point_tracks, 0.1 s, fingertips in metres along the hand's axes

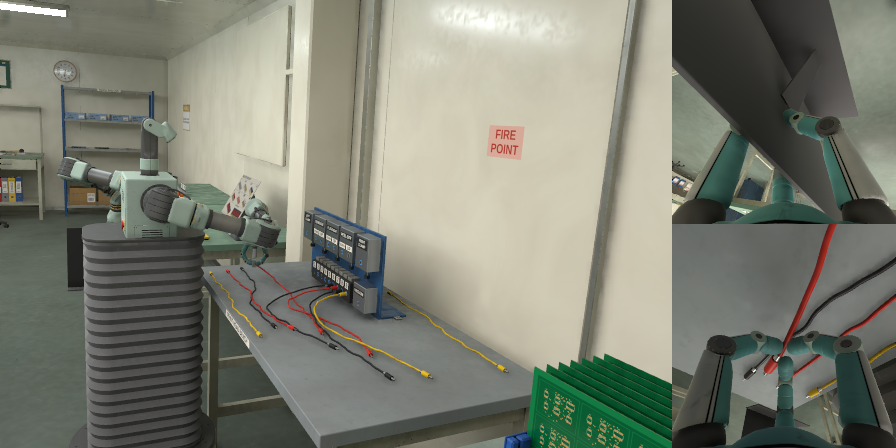R -337 174 2297, -7 98 20, -81 6 -58, 10, tips 0 -10 133, 10 7 133, -14 10 130. L -1046 68 2657, -17 90 39, 40 43 -81, 0, tips 0 7 146, 5 -6 146, -4 -6 145. Base. Camera 650, 6 -98 -18
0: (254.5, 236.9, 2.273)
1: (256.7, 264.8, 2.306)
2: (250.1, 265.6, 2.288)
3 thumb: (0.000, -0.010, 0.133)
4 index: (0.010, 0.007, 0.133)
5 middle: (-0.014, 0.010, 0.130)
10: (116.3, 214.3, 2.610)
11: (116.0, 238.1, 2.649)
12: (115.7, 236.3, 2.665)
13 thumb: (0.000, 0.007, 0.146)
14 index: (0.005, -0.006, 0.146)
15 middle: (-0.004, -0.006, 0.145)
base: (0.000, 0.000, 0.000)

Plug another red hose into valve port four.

0: (254.6, 237.0, 2.273)
1: (255.6, 265.0, 2.303)
2: (251.3, 265.5, 2.291)
3 thumb: (0.000, -0.006, 0.130)
4 index: (0.004, 0.003, 0.128)
5 middle: (-0.015, 0.009, 0.130)
10: (116.3, 213.7, 2.608)
11: (116.6, 240.2, 2.624)
12: (115.2, 232.9, 2.687)
13 thumb: (0.000, -0.031, 0.114)
14 index: (-0.035, 0.021, 0.097)
15 middle: (0.034, 0.020, 0.099)
